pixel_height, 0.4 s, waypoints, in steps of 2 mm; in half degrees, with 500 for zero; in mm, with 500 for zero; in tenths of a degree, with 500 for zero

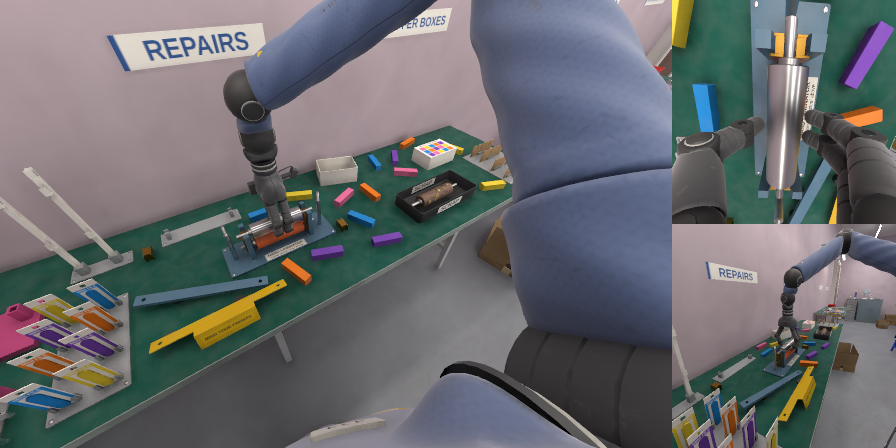R -175 520 528, 0 100 -1, 52 -1 -85, 52, tips 0 -38 176, 15 36 178, -15 36 178. Base. Camera 1370, 0 71 71, 100 0 0

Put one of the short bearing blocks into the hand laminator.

R275217433500500500501t500499500i500501500m500501500 B500500500
